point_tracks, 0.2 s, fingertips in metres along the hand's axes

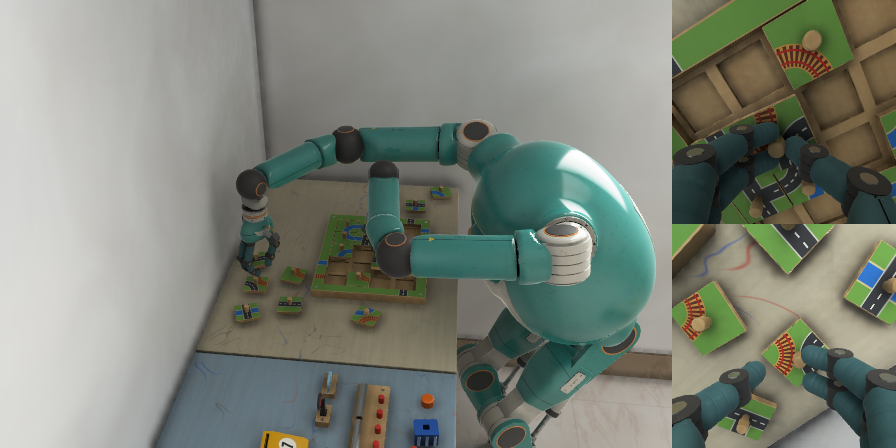R -187 102 1879, 4 83 56, -71 42 -57, 27, tips 0 -23 146, 12 21 147, -12 22 147. L 118 78 1921, 2 83 55, -78 -34 53, 3, tips 0 8 145, 12 -12 147, -12 -11 146. Base. Camera 1199, -2 -83 -56
0: (255.3, 224.3, 1.812)
1: (267.1, 259.8, 1.893)
2: (252.7, 268.3, 1.866)
3 thumb: (0.000, -0.023, 0.146)
4 index: (0.012, 0.021, 0.147)
5 middle: (-0.012, 0.022, 0.147)
10: (381.9, 214.1, 1.854)
11: (377.6, 252.0, 1.927)
12: (384.8, 255.2, 1.915)
13 thumb: (0.000, 0.008, 0.145)
14 index: (0.012, -0.012, 0.147)
15 middle: (-0.012, -0.011, 0.146)
base: (0.000, 0.000, 0.000)

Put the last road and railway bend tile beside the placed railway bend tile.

0: (250.9, 228.7, 1.819)
1: (262.3, 263.9, 1.900)
2: (247.8, 272.4, 1.873)
4 index: (0.012, 0.022, 0.147)
10: (382.1, 214.7, 1.855)
11: (378.0, 252.7, 1.927)
12: (384.4, 255.6, 1.916)
13 thumb: (0.000, 0.006, 0.144)
14 index: (0.012, -0.010, 0.146)
15 middle: (-0.012, -0.010, 0.146)
